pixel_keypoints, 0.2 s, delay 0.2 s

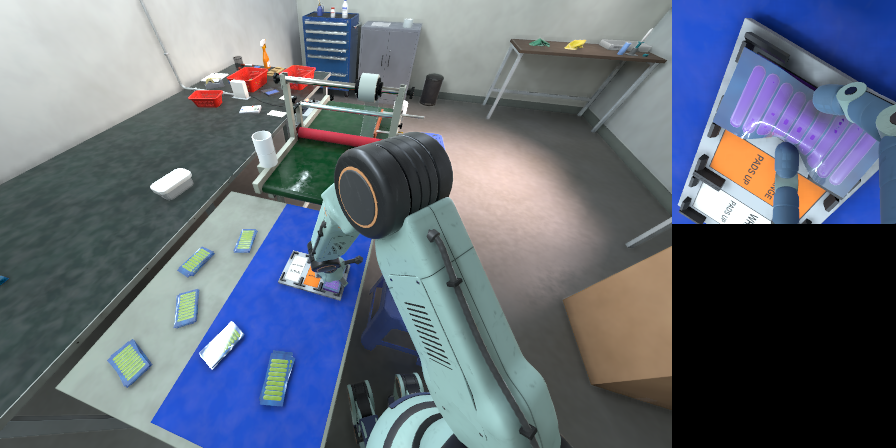R -3 175 800, 12 38 92, -32 89 -33, 98, tips 0 -112 126, 27 15 147, -23 16 145. Base. Head -7 50. Camera 734, 0 -64 -77

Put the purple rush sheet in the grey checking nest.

R493561500504544504492599496t500500500i515509499m488507499 B500500500
